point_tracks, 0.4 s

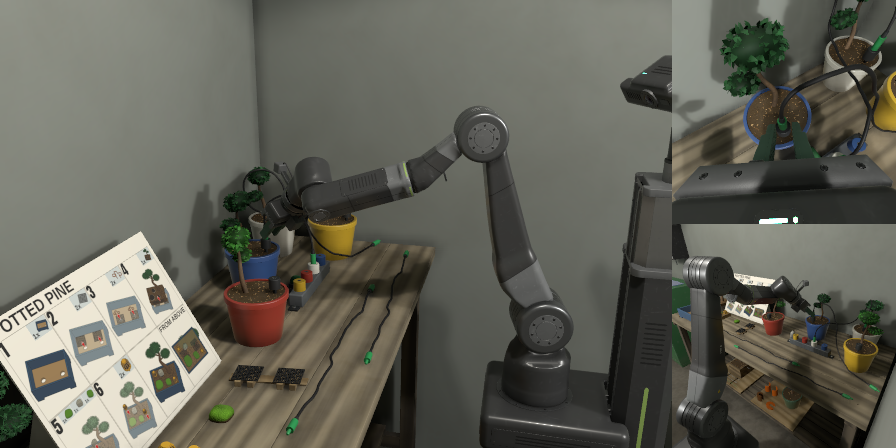R -157 18 1640, -49 52 70, 70 -25 67, 22. Base. Camera 692, -1 -95 -32
0: (291.5, 203.3, 1.556)
1: (262.4, 232.9, 1.626)
2: (275.8, 228.3, 1.655)
base: (0.000, 0.000, 0.000)

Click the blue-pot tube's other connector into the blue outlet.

0: (310.2, 197.7, 1.558)
1: (282.6, 234.3, 1.620)
2: (295.9, 222.0, 1.662)
